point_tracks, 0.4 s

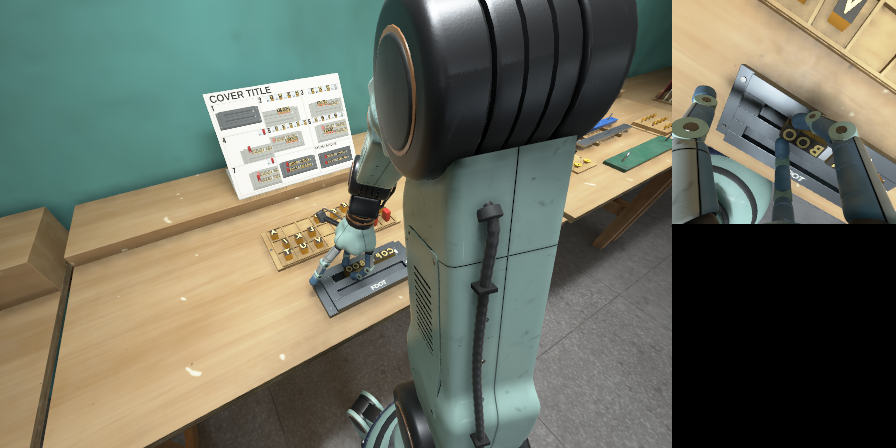R 26 108 667, -15 77 62, 86 -20 46, 69, tips 0 -87 145, 18 8 146, -18 8 146. Base. Camera 577, 0 -72 -69
0: (355.8, 230.7, 0.592)
1: (329.6, 273.9, 0.646)
2: (361.2, 263.4, 0.688)
3: (0.000, -0.087, 0.145)
4: (0.018, 0.008, 0.146)
5: (-0.018, 0.008, 0.146)
base: (0.000, 0.000, 0.000)

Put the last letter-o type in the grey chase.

0: (355.8, 231.0, 0.593)
1: (327.5, 274.7, 0.644)
2: (362.8, 263.0, 0.691)
3: (0.000, -0.088, 0.145)
4: (0.025, 0.014, 0.147)
5: (-0.026, 0.012, 0.147)
